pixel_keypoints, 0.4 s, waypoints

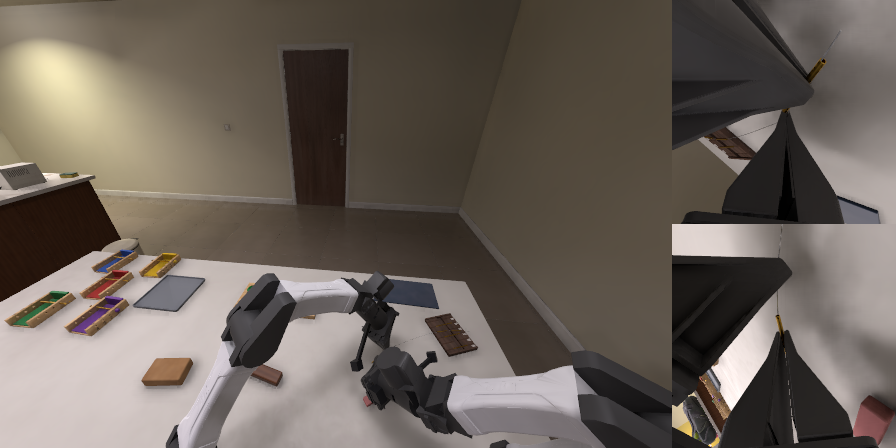R 120 378 628, -42 25 87, 41 91 -6, 3. L 149 369 661, 56 69 45, -64 2 77, 0. Camera 672, 0 -88 -48

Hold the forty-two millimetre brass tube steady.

R571720500541695500542703500 L529656500
